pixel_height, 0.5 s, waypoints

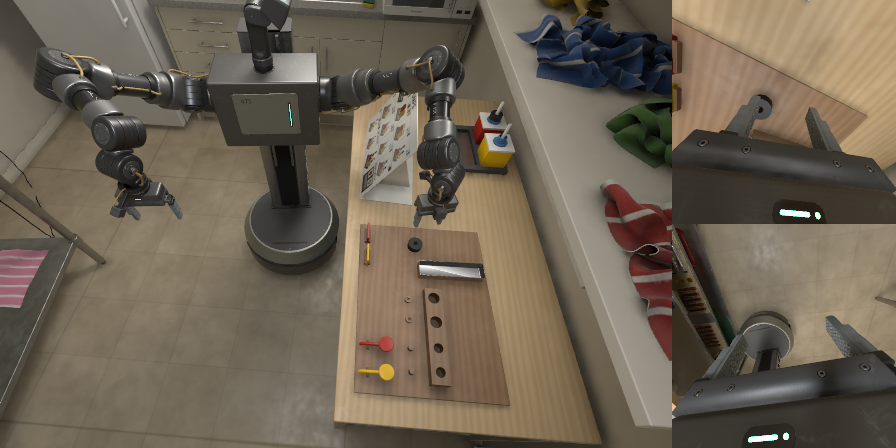R -502 795 542, 0 100 0, -100 0 -4, 110. L 309 860 573, 0 100 0, 99 0 15, 64. Base. Camera 949, 2 84 55, 100 -2 0

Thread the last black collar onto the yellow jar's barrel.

R157214154500500500500 L417238059499500500500 B500500500
